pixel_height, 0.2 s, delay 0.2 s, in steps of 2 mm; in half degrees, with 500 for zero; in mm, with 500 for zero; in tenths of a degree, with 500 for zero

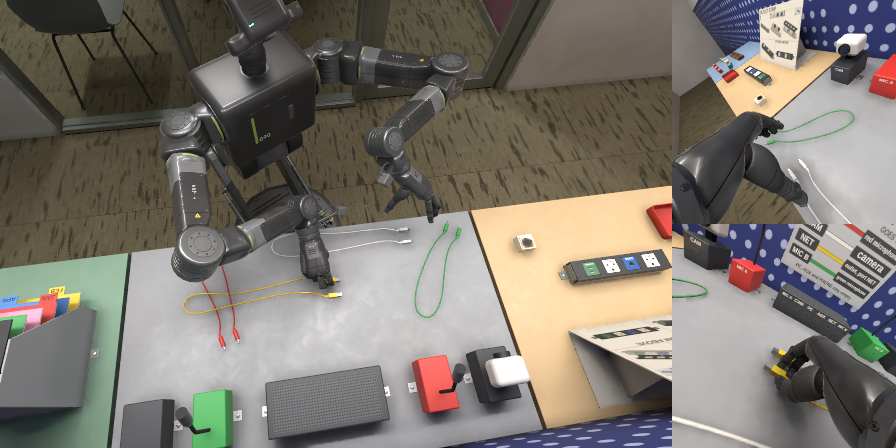R -5 1017 335, 23 95 -20, 12 -23 -96, 5, tips 17 44 122, 23 67 127, 2 61 123, -9 33 67, -19 34 61. L 210 857 458, -6 97 -25, -98 0 22, 96, tips 15 12 123, 21 -106 124, 4 -106 125, -13 -107 122, -28 -104 102. Base. Camera 1851, 2 90 44, 100 -2 0

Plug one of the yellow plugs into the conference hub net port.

R330275416501505501495t498523489i499484495m502487493r500500500l501500500 L408212497i500500500m500500500l500500500 B500500500
